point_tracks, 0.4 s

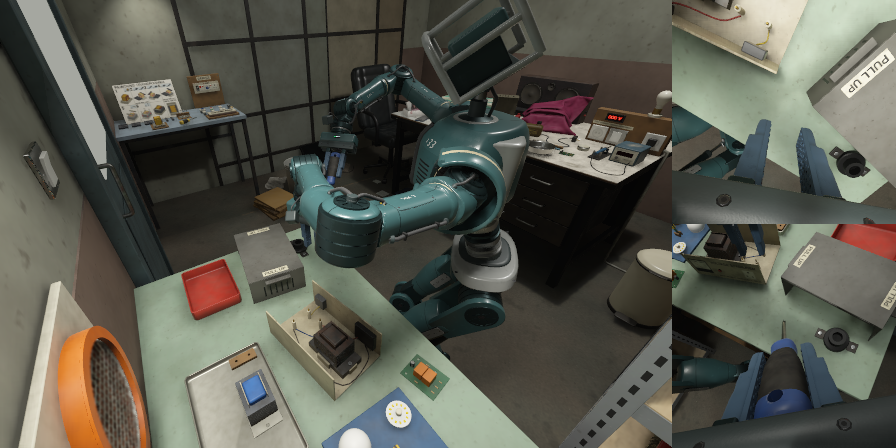R -11 -157 951, -20 98 -9, -94 -17 29, 32. L -59 51 803, 4 83 56, -83 -29 49, 26. Base. Camera 662, -3 -83 -56
0: (339.2, 134.9, 0.961)
1: (339.4, 173.0, 0.943)
2: (323.4, 171.0, 0.958)
10: (308.3, 202.6, 0.736)
11: (305.4, 239.9, 0.814)
12: (319.3, 245.5, 0.792)
base: (0.000, 0.000, 0.000)

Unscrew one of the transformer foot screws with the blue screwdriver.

0: (338.8, 135.0, 0.963)
1: (334.1, 172.4, 0.949)
2: (328.0, 171.6, 0.955)
10: (307.8, 202.8, 0.737)
11: (305.0, 240.0, 0.815)
12: (318.9, 245.6, 0.793)
base: (0.068, -0.058, -0.002)
